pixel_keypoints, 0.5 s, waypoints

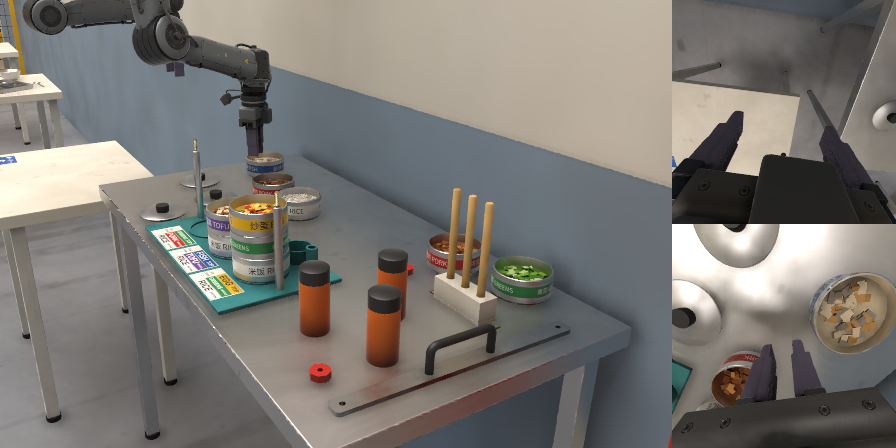R -219 -202 1776, -1 93 37, 27 -36 89, 22. L -502 -480 2033, 0 93 38, 46 34 -82, 94. Base. Camera 583, 0 -93 -38

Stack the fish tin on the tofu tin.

R420321524419388524424382524 L336210500344273500335266500 B500500500
